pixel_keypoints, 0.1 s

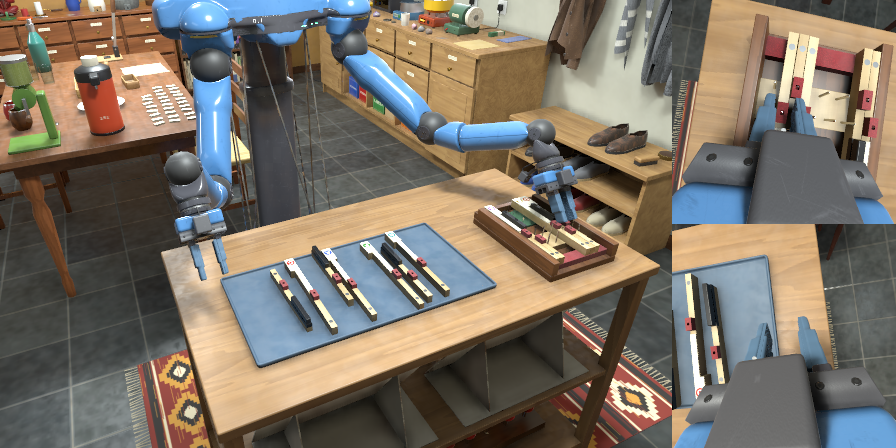R -254 99 1087, 29 95 -5, -90 25 -37, 34. L 587 -18 1337, 27 96 -7, -91 24 -33, 22. Base. Camera 775, -2 -85 -52

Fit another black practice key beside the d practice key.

R361487500 L713420499720491498735484500 B500500500
